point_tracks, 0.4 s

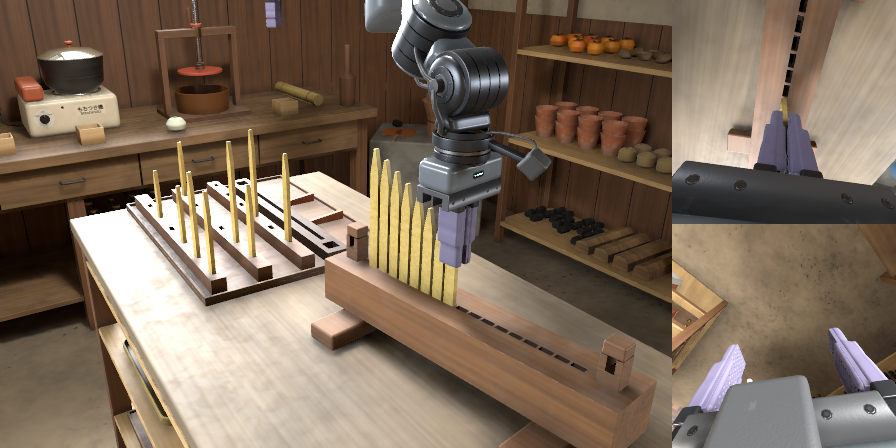R -192 -631 1976, 1 92 39, 9 -39 92, 94. L 146 36 774, 1 92 39, -77 25 -59, 6. Base. Camera 1376, -1 -92 -39
0: (271.6, -20.0, 1.929)
1: (270.1, 22.9, 1.923)
2: (276.6, 19.4, 2.028)
10: (460.7, 158.0, 0.728)
11: (447.0, 255.2, 0.767)
12: (460.9, 249.2, 0.782)
base: (0.000, 0.000, 0.000)

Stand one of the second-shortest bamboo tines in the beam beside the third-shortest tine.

10: (460.7, 161.2, 0.730)
11: (444.2, 259.5, 0.765)
12: (463.9, 250.9, 0.787)
